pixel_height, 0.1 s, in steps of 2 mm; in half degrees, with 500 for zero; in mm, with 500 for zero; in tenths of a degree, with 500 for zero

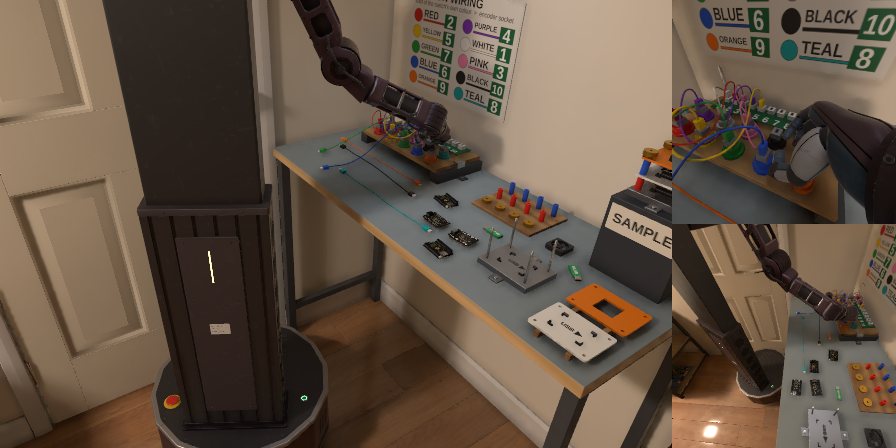R 254 553 1339, -30 78 55, 81 -9 57, 9, tips 15 24 90, 15 55 92, 5 37 62, -8 34 56, -18 33 50. Base. Camera 1446, 0 53 85, 100 -1 0

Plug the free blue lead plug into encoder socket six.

R424138446500500500500t500500500i500500500m500500500r500500500l500500499 B500500500
